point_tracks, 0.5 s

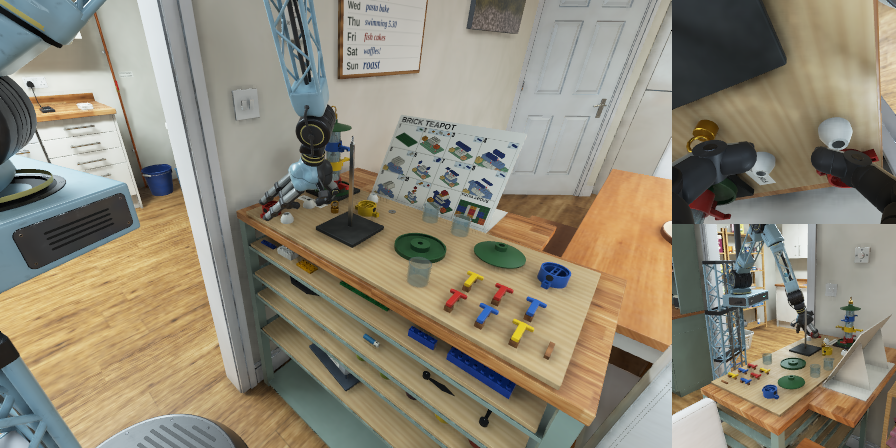R -84 -56 956, -14 63 77, -94 17 -31, 47, tips 0 -36 158, 30 125 157, 0 34 160, -30 125 157. Camera 471, 1 -88 -48
0: (309.9, 174.3, 0.864)
1: (317.4, 202.6, 0.966)
2: (295.7, 205.9, 0.946)
3: (0.000, -0.036, 0.158)
4: (0.030, 0.125, 0.157)
5: (0.000, 0.034, 0.160)
6: (-0.030, 0.125, 0.157)

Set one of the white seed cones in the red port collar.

0: (291.2, 168.4, 0.845)
1: (300.5, 200.9, 0.941)
2: (278.2, 205.2, 0.914)
